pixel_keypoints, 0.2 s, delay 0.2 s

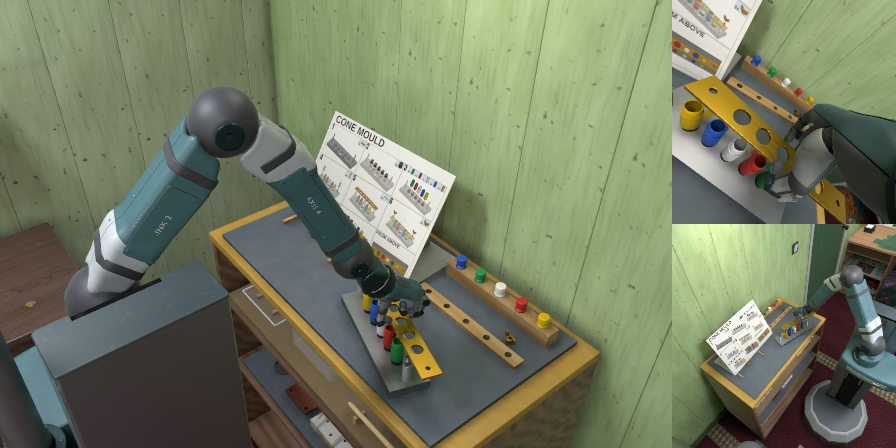R 129 194 1304, -1 80 59, 94 -19 27, 22, tips 17 21 108, 17 71 108, 6 45 64. Base. Camera 1918, -1 -80 -60

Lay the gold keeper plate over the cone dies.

R569576498558646500570642497t501523490i504479489m500500500 B563500500
